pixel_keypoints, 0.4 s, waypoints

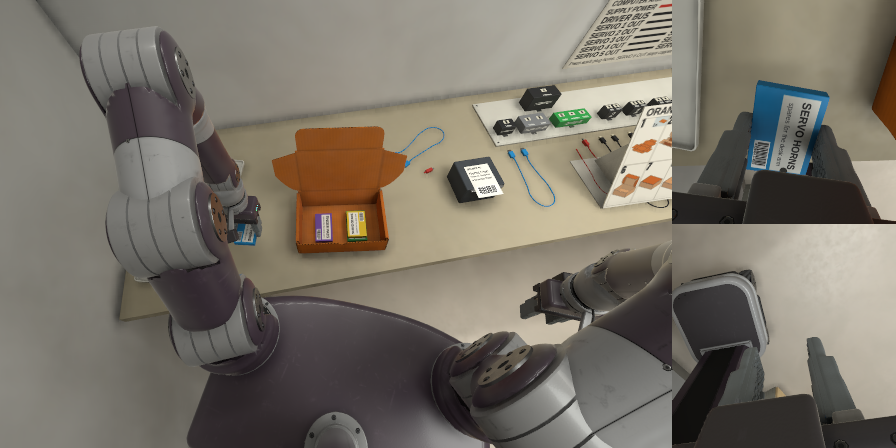R 406 180 627, 1 48 88, 98 19 -11, 38. L -228 14 797, -2 49 87, 100 6 -1, 51. Base. Camera 827, 0 -48 -88

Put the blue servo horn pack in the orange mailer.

R741608500685627500715637501 L465442538481482534458483532 B500500500
